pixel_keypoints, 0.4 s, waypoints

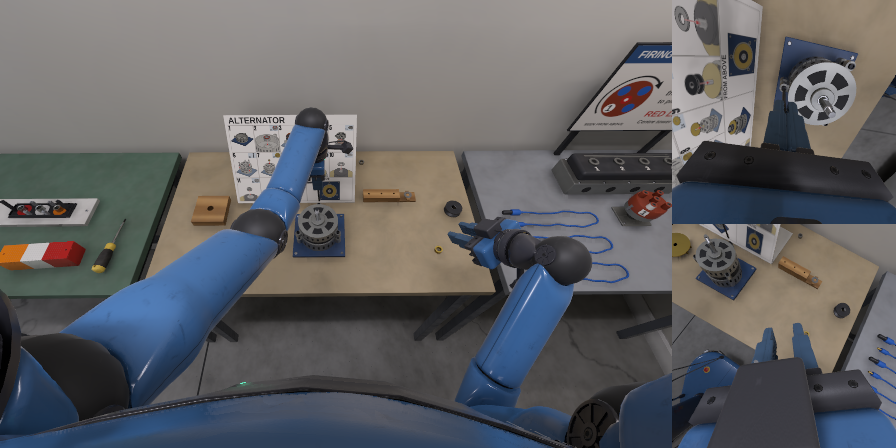R 278 21 679, -31 -16 94, 77 -61 15, 24. L -54 -118 907, 1 53 85, 2 85 -53, 4. Base. Camera 888, 0 -54 -84

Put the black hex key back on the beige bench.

R579494594552488590564467575 L474364374493417382491411379 B500500500
